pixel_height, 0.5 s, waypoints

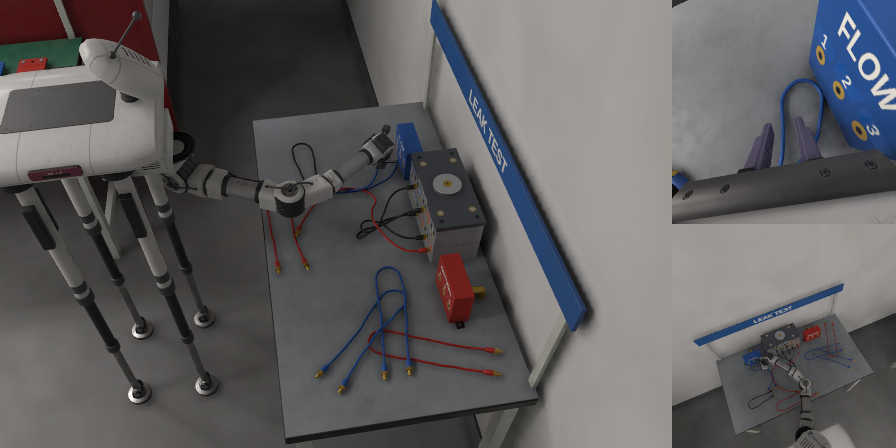R 129 1568 1611, 2 85 53, 100 -1 -2, 29. Base. Camera 1621, -1 76 64, 100 2 0

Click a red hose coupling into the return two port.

R377165017500509499500
